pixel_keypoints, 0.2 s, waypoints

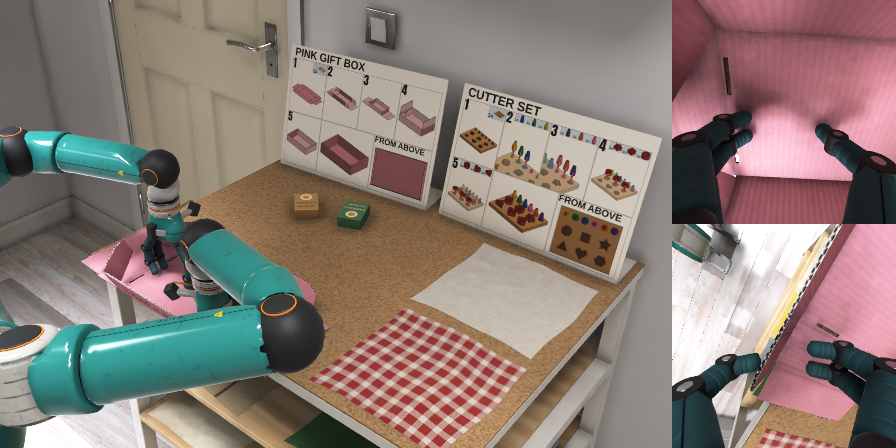R -196 206 1310, 1 76 64, 13 -64 76, 44, tips 0 -32 130, 12 30 130, -12 29 130. L -321 99 1504, -1 84 54, 77 35 -53, 69, tips 0 43 144, 12 -43 146, -12 -43 146. Base. Camera 897, 0 -85 -53

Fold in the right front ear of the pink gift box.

R382603507386696508393656505t500500500i500500500m500500500 L332505506354595504323568506t500504501i500500501m500501500 B500500500
